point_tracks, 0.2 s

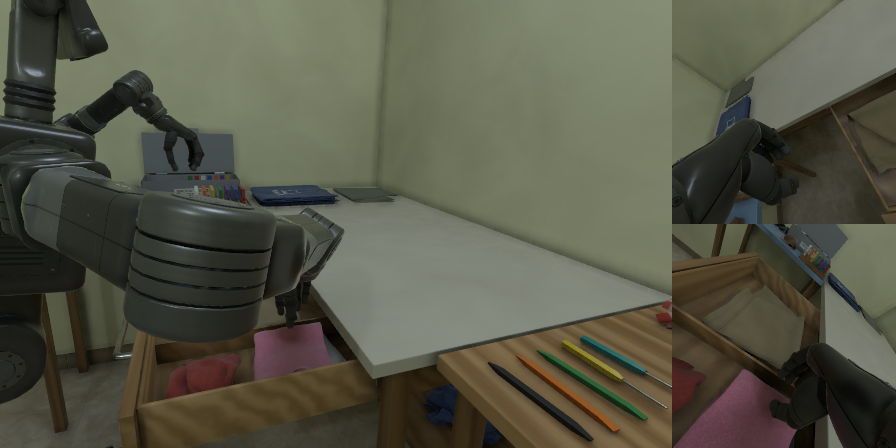R -94 173 724, -6 95 31, -35 -31 88, 31, tips 15 24 124, 21 70 126, 4 70 126, -12 70 122, -27 72 109. L -416 -159 1043, -4 96 26, -84 12 -53, 31, tips 15 -24 124, 21 -70 125, 4 -70 126, -12 -70 122, -28 -72 109. Base. Camera 1139, 4 -96 -26
0: (286.9, 255.6, 0.687)
1: (289.1, 320.8, 0.702)
2: (282.8, 306.8, 0.747)
3: (0.015, 0.024, 0.124)
4: (0.021, 0.070, 0.126)
5: (0.004, 0.070, 0.126)
6: (-0.012, 0.070, 0.122)
7: (-0.027, 0.072, 0.109)
10: (180.3, 119.8, 1.011)
11: (173.4, 165.4, 1.029)
12: (193.1, 164.7, 1.056)
13: (0.015, -0.024, 0.124)
14: (0.021, -0.070, 0.125)
15: (0.004, -0.070, 0.126)
16: (-0.012, -0.070, 0.122)
17: (-0.028, -0.072, 0.109)
base: (0.000, 0.000, 0.000)

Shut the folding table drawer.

0: (284.3, 245.4, 0.676)
1: (285.8, 311.9, 0.691)
2: (281.6, 298.0, 0.737)
4: (0.021, 0.071, 0.125)
7: (-0.027, 0.073, 0.109)
10: (180.2, 119.7, 1.011)
11: (173.4, 165.3, 1.029)
12: (193.1, 164.7, 1.056)
13: (0.015, -0.023, 0.124)
14: (0.021, -0.071, 0.125)
